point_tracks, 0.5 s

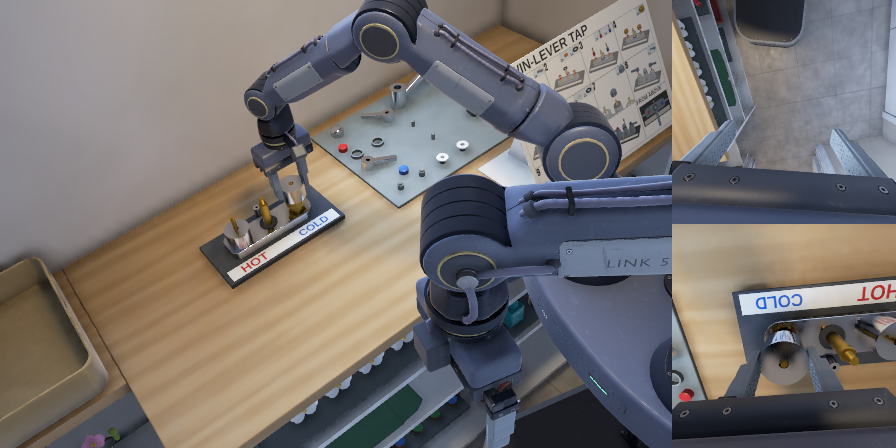R -91 -78 1337, 14 69 71, -80 50 -33, 51. L 130 161 652, 14 69 71, 35 64 -69, 110. Base. Camera 974, -14 -69 -71
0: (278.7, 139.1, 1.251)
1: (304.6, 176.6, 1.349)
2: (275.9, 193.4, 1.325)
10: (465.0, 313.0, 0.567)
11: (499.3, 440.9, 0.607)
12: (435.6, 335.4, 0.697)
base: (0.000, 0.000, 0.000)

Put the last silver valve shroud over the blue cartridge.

0: (281.1, 148.5, 1.267)
1: (305.1, 185.8, 1.363)
2: (279.9, 200.7, 1.342)
10: (465.3, 313.2, 0.567)
11: (499.4, 441.1, 0.607)
12: (435.6, 335.5, 0.697)
